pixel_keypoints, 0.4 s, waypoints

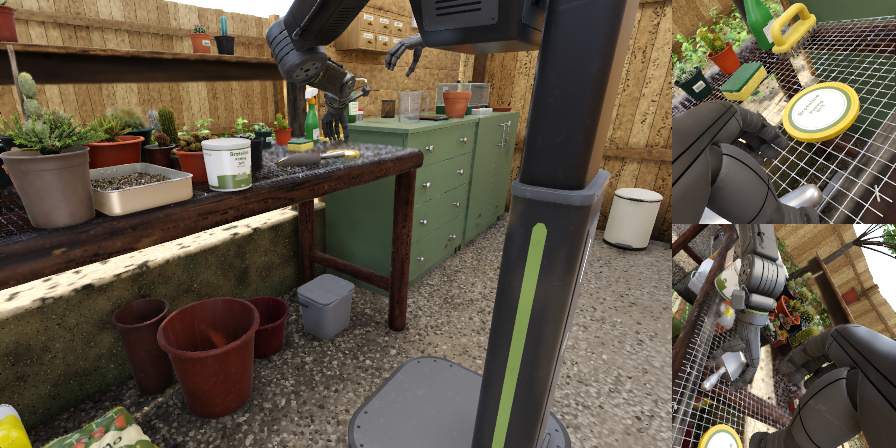R 201 -472 1130, -34 85 41, -84 -8 -53, 54, tips 13 12 105, 18 78 106, 3 79 105, -10 79 103, -23 78 90. L 19 -266 1138, 23 84 49, 41 37 -83, 54, tips 13 -12 105, 18 -79 105, 3 -78 105, -10 -79 102, -24 -80 90. Camera 1018, -1 -94 -34

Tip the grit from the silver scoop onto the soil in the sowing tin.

R581208500572274498556265502t500501500i500500500m500500500r500500500l500500500 L508284462510352474501343464t500501500i500501500m500500500r500500500l500501500
